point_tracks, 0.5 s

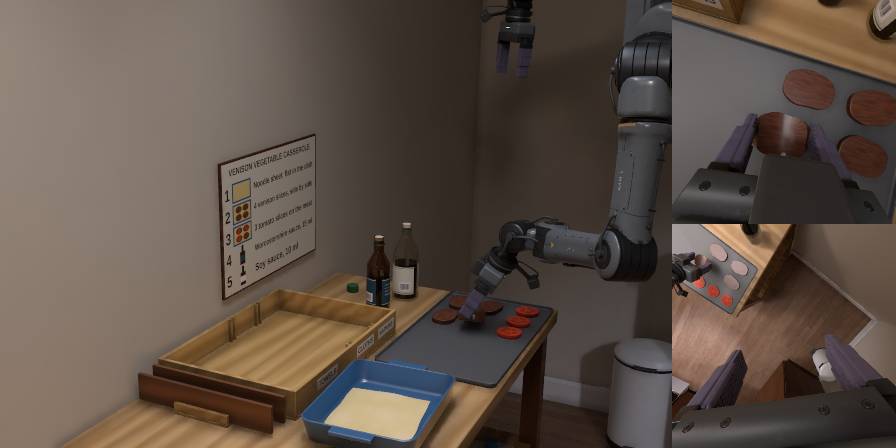R 452 -395 2244, -7 96 27, -32 -28 91, 94. L 313 191 2028, -45 79 41, 38 -25 89, 64. Base. Camera 790, 0 -96 -27
0: (516.4, 21.8, 2.211)
1: (521.8, 72.3, 2.193)
2: (499.6, 66.8, 2.296)
10: (496.8, 265.5, 1.978)
11: (473.9, 299.3, 2.065)
12: (465.3, 311.4, 1.990)
base: (0.000, 0.000, 0.000)

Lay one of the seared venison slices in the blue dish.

0: (516.3, 21.8, 2.211)
1: (521.7, 72.3, 2.193)
2: (499.6, 66.8, 2.296)
10: (496.3, 263.7, 1.973)
11: (473.7, 297.3, 2.063)
12: (464.3, 310.3, 1.982)
